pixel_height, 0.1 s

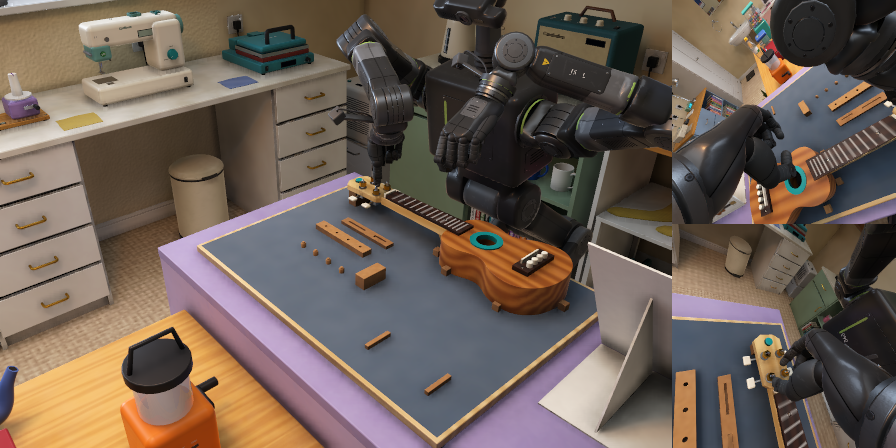R 82 574 1173, 0 100 0, -1 0 100, 11, tips 15 28 125, 15 65 125, 7 43 71, -10 41 64, -22 39 58. L 217 483 1007, -1 100 0, 77 0 64, 10, tips 17 -29 106, 17 -65 108, 6 -43 74, -10 -40 66, -21 -39 59. Base. Camera 686, 0 51 86, 100 1 0

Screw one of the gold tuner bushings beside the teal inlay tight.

R373175111501436500499t500500500i501499500m500500502r500500501l500500500 L455170203500500500500t500500500i500500500m500500500r500500500l500500500 B500500500
